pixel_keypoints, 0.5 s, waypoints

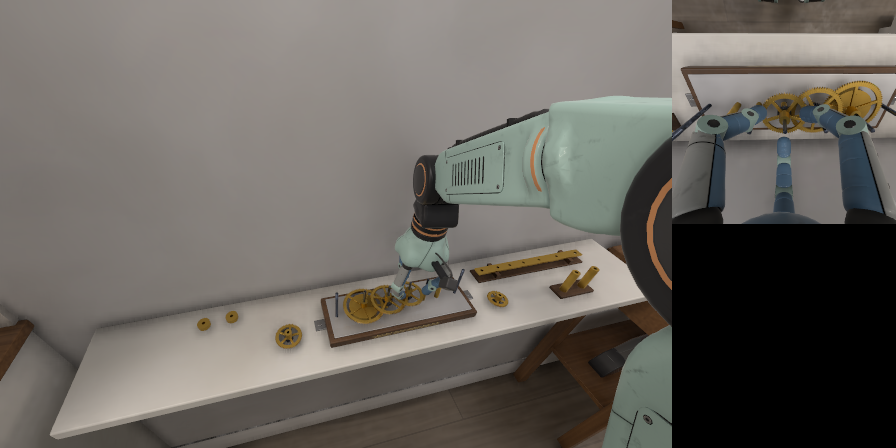R 153 124 602, -3 76 65, -96 -21 20, 43, tips 0 -31 147, 25 15 147, -24 14 147. Base. Camera 557, 0 -78 -63

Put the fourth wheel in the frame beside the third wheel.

R562487389568568402537557403t500502500i499499500m500501500 B500500500
